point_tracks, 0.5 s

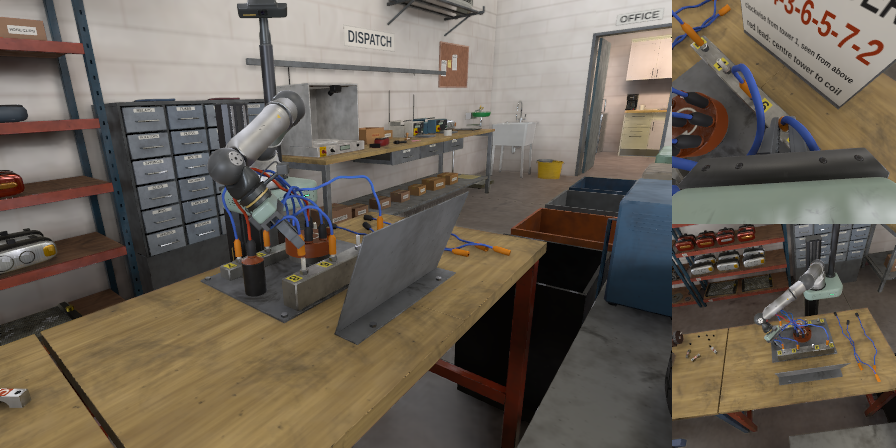R -85 38 885, 64 71 29, 12 29 -95, 11. Base. Camera 444, -5 -96 -29
0: (260.1, 201.2, 0.850)
1: (297.0, 237.5, 0.900)
2: (297.4, 242.0, 0.870)
base: (0.000, 0.000, 0.000)

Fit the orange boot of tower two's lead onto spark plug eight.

0: (261.0, 201.8, 0.850)
1: (297.7, 238.8, 0.895)
2: (298.1, 241.7, 0.877)
